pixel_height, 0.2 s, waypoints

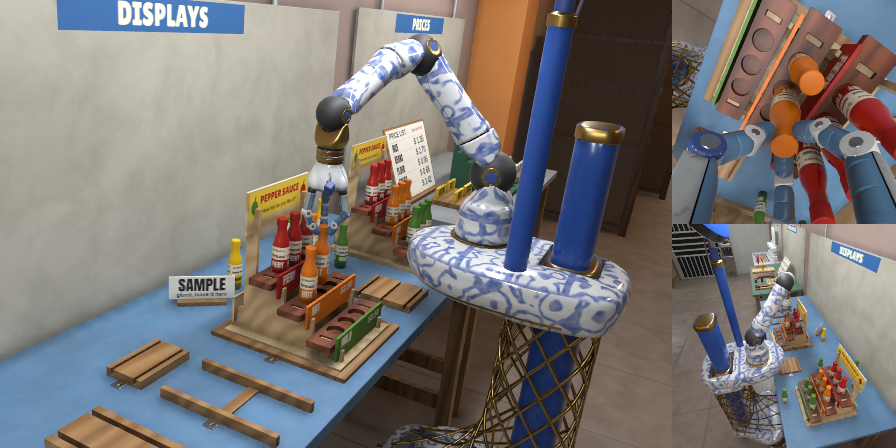R 12 451 1316, 0 100 0, -89 0 46, 18, tips 0 -17 147, 15 8 146, -15 8 146. Base. Camera 715, 3 32 95, 100 -9 0

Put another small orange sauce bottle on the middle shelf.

R323230257499500499485t500513494i484491491m515491492 B500500500
